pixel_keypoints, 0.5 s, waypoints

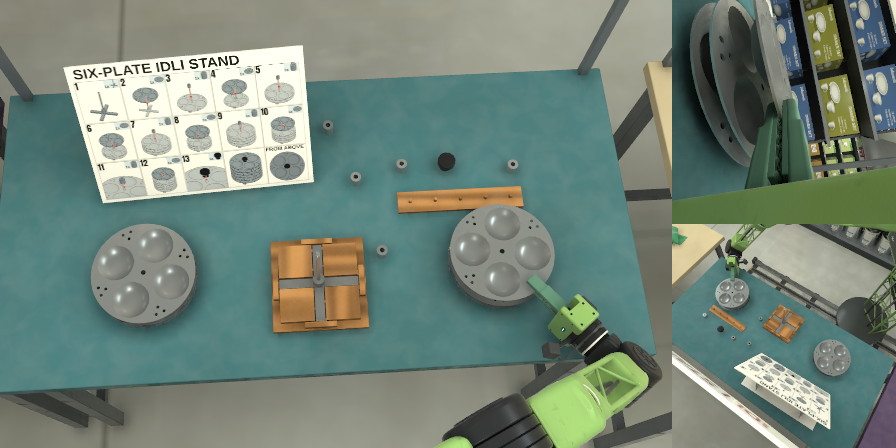R 354 97 1498, -65 -69 32, -3 -40 -92, 2. Base. Camera 1497, 1 -36 -93

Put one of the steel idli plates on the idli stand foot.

R721626455670555449672550452 B500500500
